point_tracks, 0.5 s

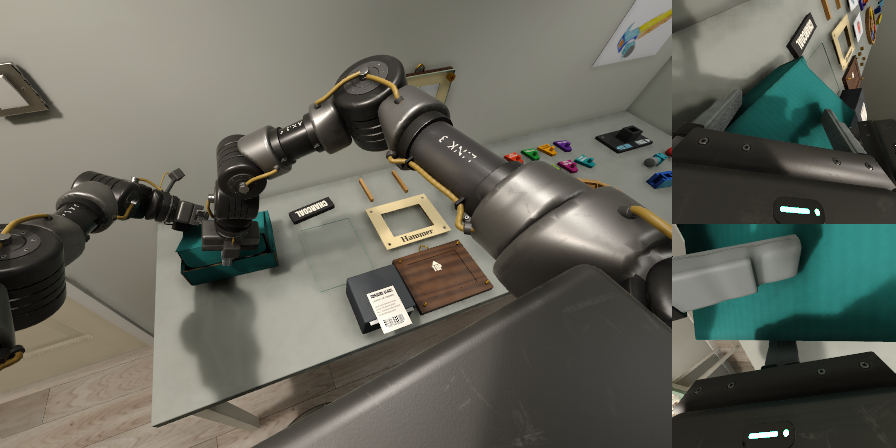R -254 83 682, -34 62 71, 90 1 43, 0. L -284 -4 750, 75 24 62, 63 6 -78, 110. Base. Head -26 52. Camera 672, 0 -62 -78
0: (231.0, 227.6, 0.597)
1: (221.6, 258.8, 0.678)
2: (230.7, 258.5, 0.687)
10: (173.3, 208.9, 0.675)
11: (233.3, 223.0, 0.699)
12: (216.4, 220.0, 0.800)
base: (0.000, 0.000, 0.000)
head: (-0.451, 0.899)

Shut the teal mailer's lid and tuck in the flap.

0: (248.3, 235.8, 0.574)
1: (231.5, 266.4, 0.650)
2: (240.8, 266.4, 0.660)
10: (172.8, 216.1, 0.679)
11: (230.2, 237.2, 0.703)
12: (217.7, 220.1, 0.804)
